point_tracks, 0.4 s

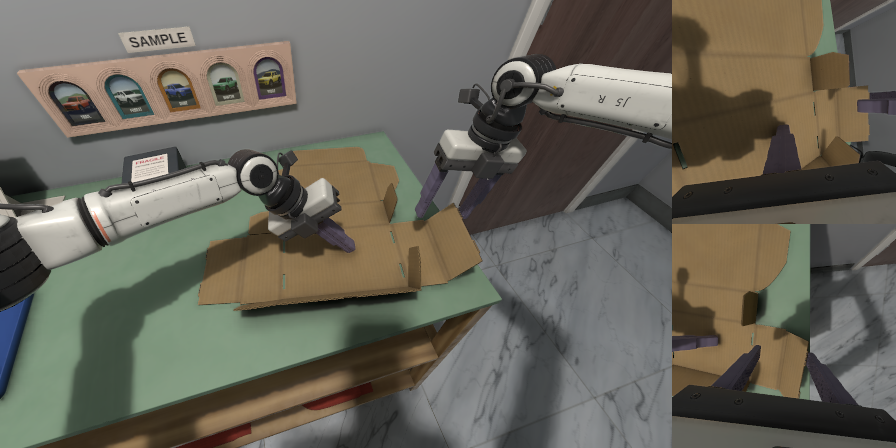R 214 -27 605, -15 64 75, 98 2 18, 85. L 25 43 627, 58 47 66, 81 -44 -40, 0. Base. Head -2 50. Camera 1283, 0 -64 -77
0: (471.7, 161.4, 0.515)
1: (417.7, 208.5, 0.595)
2: (465.9, 210.0, 0.614)
10: (310.2, 215.7, 0.548)
11: (351.1, 241.9, 0.623)
12: (343.2, 245.8, 0.631)
base: (0.000, 0.000, 0.000)
head: (-0.037, 0.874)

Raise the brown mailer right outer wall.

0: (487.5, 186.0, 0.538)
1: (431.6, 227.5, 0.615)
2: (476.4, 229.9, 0.638)
10: (311.5, 221.9, 0.558)
11: (350.9, 247.8, 0.634)
12: (342.8, 251.7, 0.642)
